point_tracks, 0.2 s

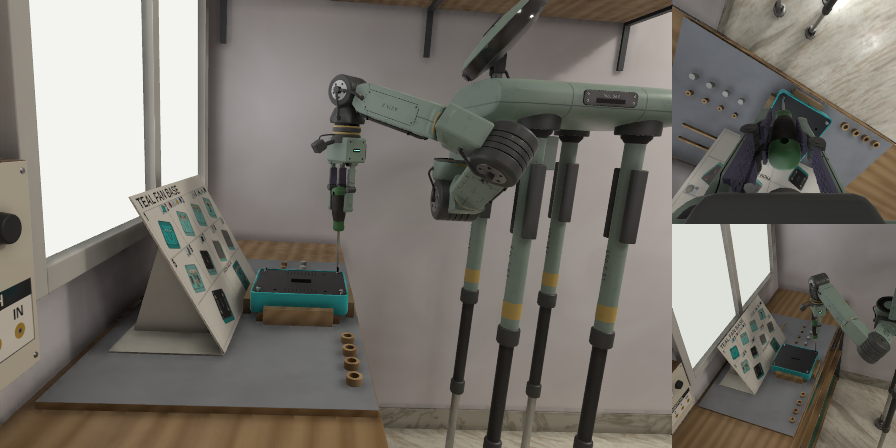R 16 -49 1031, -5 98 18, 54 18 -82, 31. Base. Camera 1144, 6 -98 -19
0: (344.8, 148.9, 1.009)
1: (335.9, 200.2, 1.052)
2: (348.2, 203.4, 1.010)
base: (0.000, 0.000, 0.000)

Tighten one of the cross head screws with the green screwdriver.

0: (344.5, 149.3, 1.009)
1: (340.8, 201.0, 1.051)
2: (342.4, 203.5, 1.009)
